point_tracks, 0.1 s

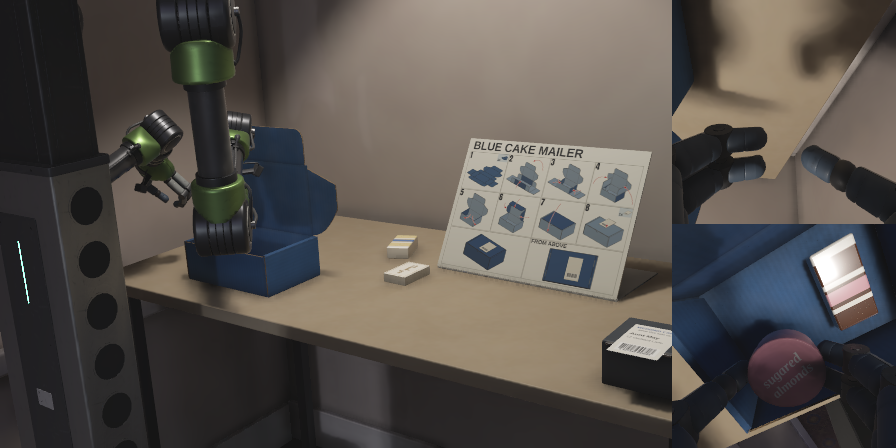R -234 1 2024, 7 96 26, 45 20 -87, 49, tips 0 -32 145, 12 34 147, -12 33 146. L -387 -51 2160, 26 71 66, -88 -11 47, 24, tips 0 21 129, 12 -20 130, -12 -20 130. Base. Camera 1423, -7 -96 -26
0: (224.7, 170.8, 1.993)
1: (224.9, 220.3, 2.054)
2: (235.6, 226.4, 1.994)
3: (0.000, -0.032, 0.145)
4: (0.012, 0.034, 0.147)
5: (-0.012, 0.033, 0.146)
10: (153.0, 163.8, 2.081)
11: (165.4, 200.7, 2.170)
12: (180.0, 202.6, 2.150)
13: (0.000, 0.021, 0.129)
14: (0.012, -0.020, 0.130)
15: (-0.012, -0.020, 0.130)
base: (0.000, 0.000, 0.000)

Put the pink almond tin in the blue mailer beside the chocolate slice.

0: (222.1, 171.4, 2.004)
1: (223.4, 221.2, 2.058)
2: (232.4, 226.0, 2.012)
3: (0.000, -0.024, 0.144)
4: (0.012, 0.026, 0.146)
5: (-0.012, 0.027, 0.145)
10: (153.0, 163.8, 2.081)
11: (165.5, 200.7, 2.170)
12: (179.9, 202.5, 2.150)
13: (0.000, 0.020, 0.129)
15: (-0.012, -0.020, 0.131)
